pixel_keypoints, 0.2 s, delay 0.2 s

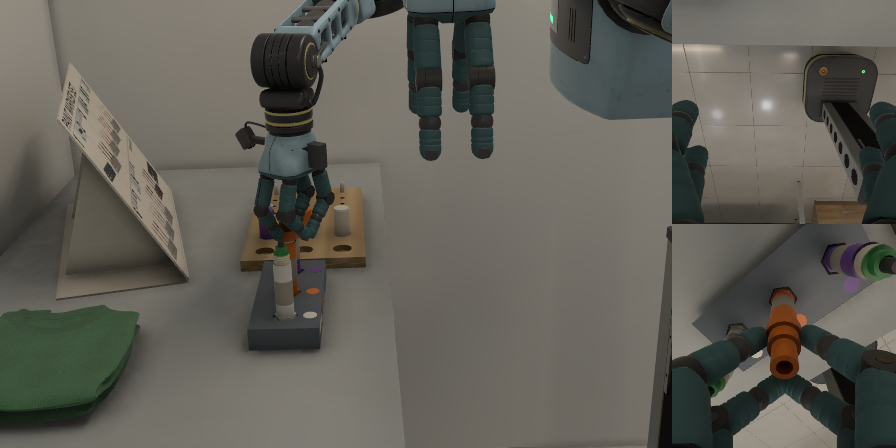R -51 7 1170, 5 93 37, 62 -32 71, 18, tips 18 -17 130, 19 17 131, -19 5 126, -19 -5 126. L 87 -83 703, 4 93 37, 2 -37 93, 112, tips 19 66 131, 19 -66 131, -19 -66 131, -19 66 131. Base. Camera 560, -4 -93 -37

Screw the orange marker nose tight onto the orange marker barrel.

R438377494436509508454511480t500524488i500463477m500478485r500522485 L610121500 B500500500
